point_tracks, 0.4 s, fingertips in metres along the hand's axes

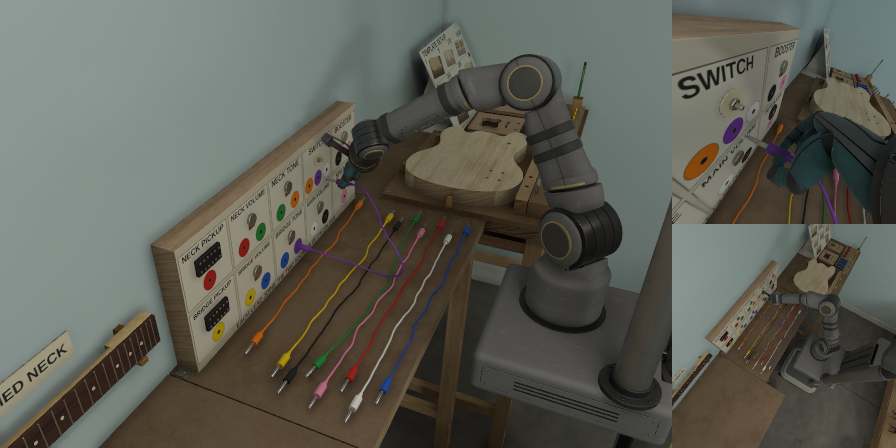R 19 -88 1335, -44 68 59, 44 -41 80, 3, tips 15 27 90, 15 47 92, 5 38 53. Base. Camera 797, -2 -84 -53
0: (368.7, 144.4, 1.264)
1: (341.3, 186.2, 1.326)
2: (345.7, 182.6, 1.344)
3 thumb: (0.015, 0.027, 0.090)
4 index: (0.015, 0.047, 0.092)
5 middle: (0.005, 0.038, 0.053)
base: (0.000, 0.000, 0.000)

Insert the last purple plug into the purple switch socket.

0: (365.7, 144.2, 1.266)
1: (339.0, 185.4, 1.330)
2: (342.9, 182.3, 1.345)
3 thumb: (0.017, 0.043, 0.081)
4 index: (0.018, 0.032, 0.081)
